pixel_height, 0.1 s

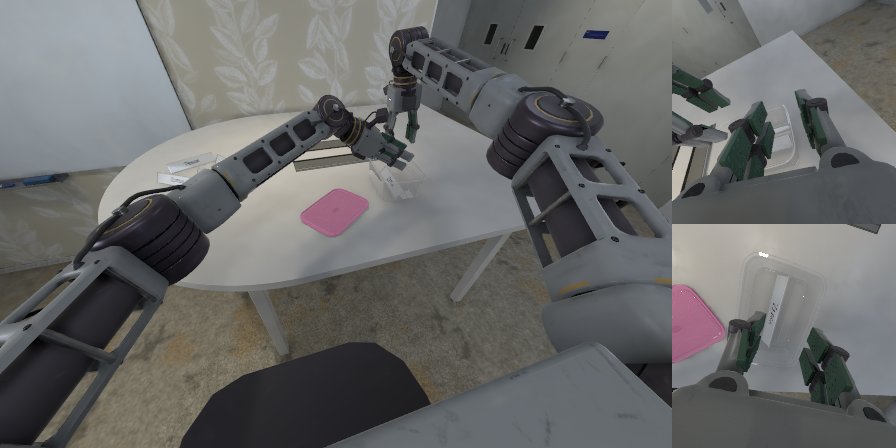R 206 287 717, 11 99 2, 98 -11 17, 57. L 175 282 581, 86 48 19, 17 9 -98, 40. Camera 465, 0 68 73, 100 0 0

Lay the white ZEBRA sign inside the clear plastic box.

done
